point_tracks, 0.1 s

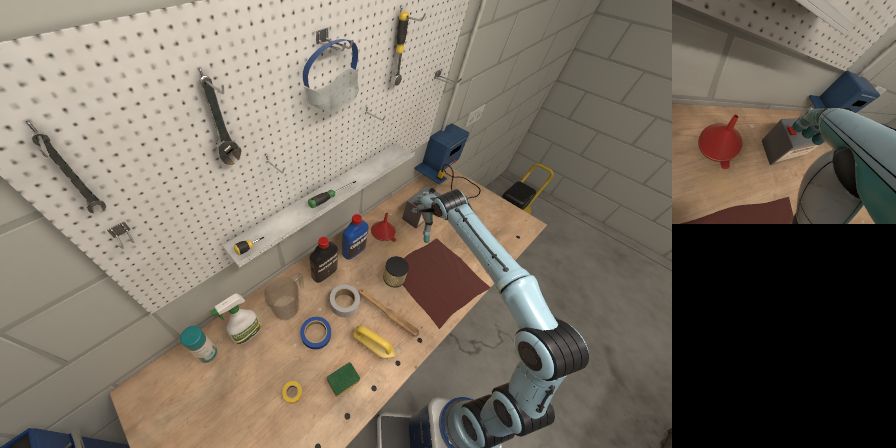R 329 -7 1189, -1 64 77, 3 -77 64, 114, tips 18 -38 131, 25 147 133, 5 149 133, -15 147 130, -34 139 110. Camera 1140, 1 -64 -77
0: (428.6, 199.3, 1.097)
1: (423.5, 235.0, 1.147)
2: (418.5, 208.1, 1.232)
3: (0.018, -0.038, 0.131)
4: (0.025, 0.147, 0.133)
5: (0.005, 0.149, 0.133)
6: (-0.015, 0.147, 0.130)
7: (-0.034, 0.139, 0.110)

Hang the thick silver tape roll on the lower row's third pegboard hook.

0: (418.9, 205.6, 1.078)
1: (416.4, 241.6, 1.128)
2: (407.7, 213.9, 1.213)
3: (0.018, -0.027, 0.138)
4: (0.025, 0.136, 0.141)
5: (0.005, 0.138, 0.141)
6: (-0.015, 0.136, 0.139)
7: (-0.033, 0.133, 0.115)
